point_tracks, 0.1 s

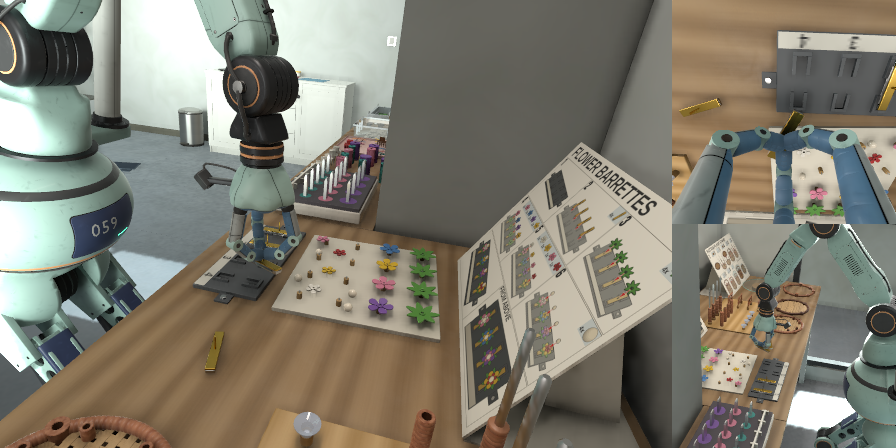R -113 52 623, -7 92 40, 66 -25 70, 0, tips 0 -6 132, 6 3 132, -7 4 131. Base. Camera 383, 8 -91 -41
0: (261.2, 182.0, 0.576)
1: (256.3, 259.0, 0.616)
2: (266.6, 254.9, 0.630)
3: (0.000, -0.006, 0.132)
4: (0.006, 0.003, 0.132)
5: (-0.007, 0.004, 0.131)
base: (0.000, 0.000, 0.000)

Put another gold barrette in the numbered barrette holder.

0: (254.9, 173.2, 0.624)
1: (251.6, 245.5, 0.663)
2: (259.0, 240.6, 0.681)
3: (0.000, 0.006, 0.123)
4: (-0.009, -0.006, 0.117)
5: (0.009, -0.004, 0.118)
